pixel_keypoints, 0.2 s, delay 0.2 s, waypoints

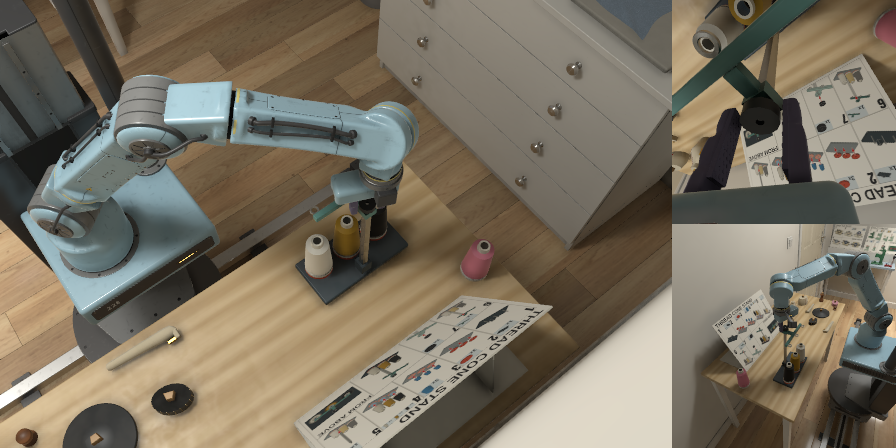R 71 -38 1089, 0 47 88, 97 -21 11, 37. Base. Camera 1228, -1 -47 -88

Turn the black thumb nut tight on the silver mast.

R537399505527477496541439513 B500500500
